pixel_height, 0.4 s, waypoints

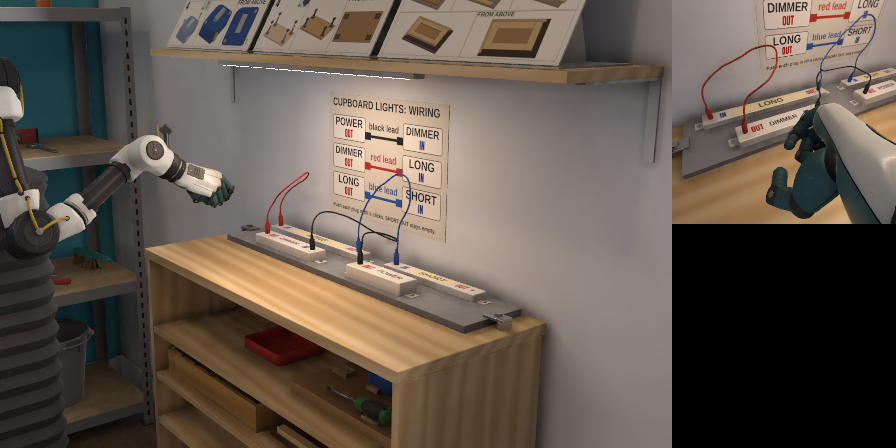R -294 421 1960, 13 80 58, 99 -10 -9, 13, tips 18 27 106, 17 66 108, 7 44 75, -10 41 66, -21 39 59. Base. Camera 568, 0 24 97, 100 0 0

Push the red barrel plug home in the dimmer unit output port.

R209199153498498500499t500500500m500500500r500500500l500500500 B500500500
